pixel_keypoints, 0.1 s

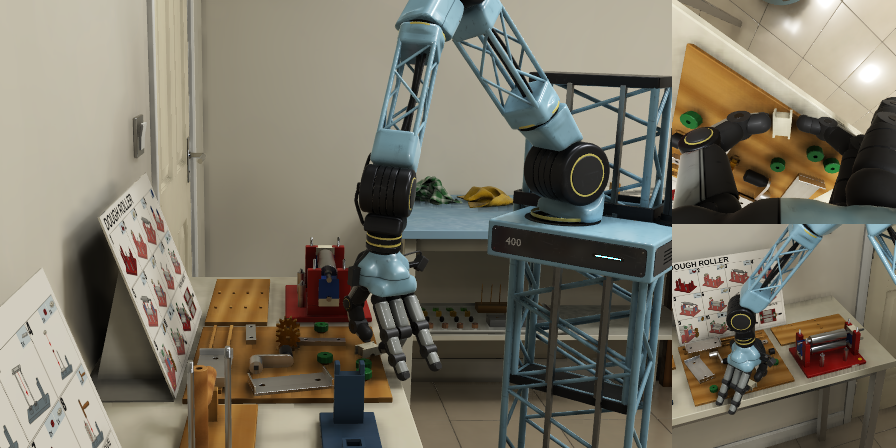R 68 210 1484, -6 96 29, 56 27 -78, 31, tips 0 -28 157, 30 123 159, 0 26 160, -30 116 165. Base. Camera 1404, 2 -98 -21

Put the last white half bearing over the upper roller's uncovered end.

R543582500530671499545686501t500503501i500503498m500496500r500509492 B500500500
